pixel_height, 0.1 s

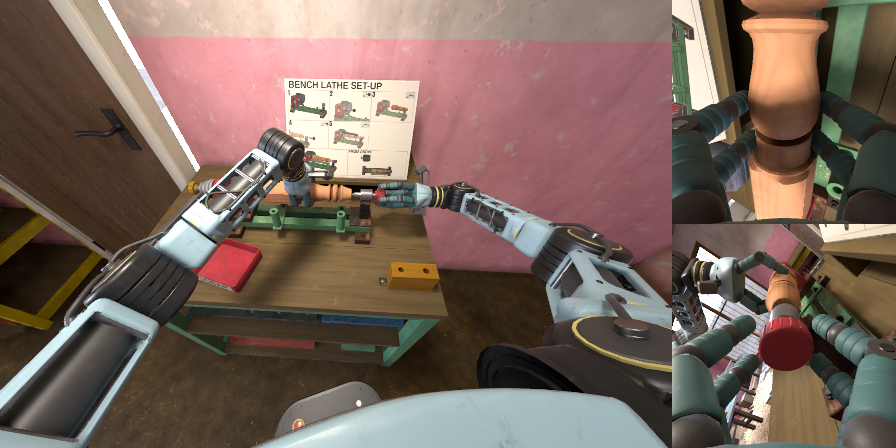R 131 439 482, -100 1 6, 4 82 57, 43, tips 19 -29 131, 19 30 131, -19 30 131, -19 -30 131. L -89 434 494, 8 88 46, -5 47 -88, 46, tips 19 31 131, 19 -31 131, -19 -28 131, -19 28 130. Base. Head -16 49. Camera 586, 0 76 65, 100 0 0

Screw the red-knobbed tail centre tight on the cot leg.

R380195147542500498490t500505500i500495500m500495500r500505500 L304191153500500501485t500478495i500538485m501534486r501466486 B500500500
